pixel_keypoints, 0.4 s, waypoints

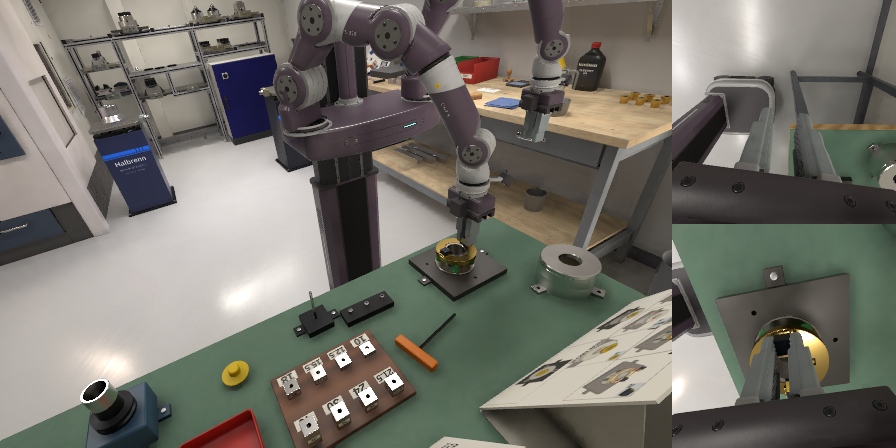R 312 31 789, 13 83 54, 46 43 -78, 15. L 554 -249 927, 11 83 54, 30 50 -82, 24. Base. Camera 1420, -12 -83 -54

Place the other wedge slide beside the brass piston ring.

R632454500624516496632523504 L704300499701370500689364500 B500500500
